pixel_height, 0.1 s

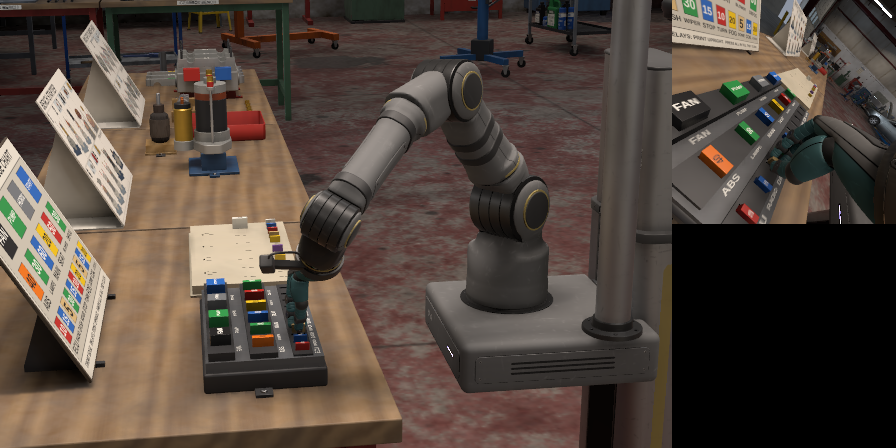R -62 583 1472, -10 99 4, -17 -5 98, 0, tips 12 32 104, 20 45 105, 4 44 105. Base. Camera 628, 0 29 96, 100 1 0

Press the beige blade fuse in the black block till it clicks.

R297322044500500500499t500499500i500501500m500501500 B500500500
